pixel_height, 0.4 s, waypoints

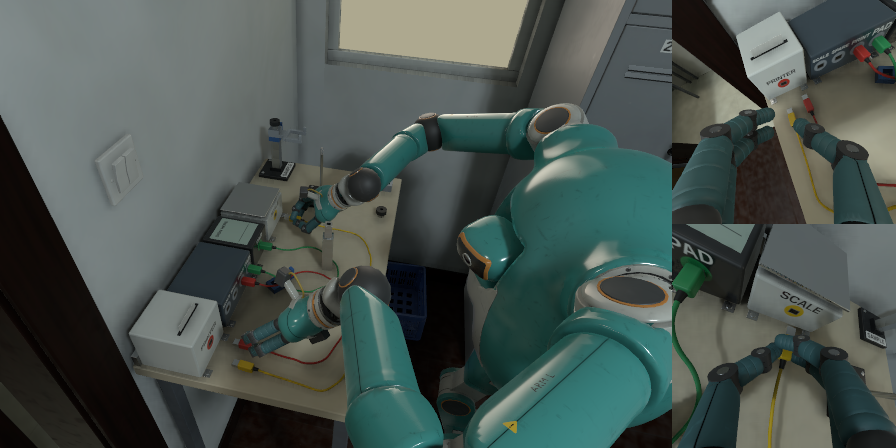R -67 693 826, -64 69 34, -1 -45 89, 0, tips 0 -10 144, 12 -2 143, -12 14 147. L -98 619 427, -66 72 19, 54 29 79, 20, tips 0 19 146, 12 -18 147, -12 -18 147. Base. Camera 745, 3 65 76, 100 -4 0

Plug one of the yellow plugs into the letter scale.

R293215051497496500500t500510496i500497499m500479491 L261334126500500500501t500500500i500500500m500500500
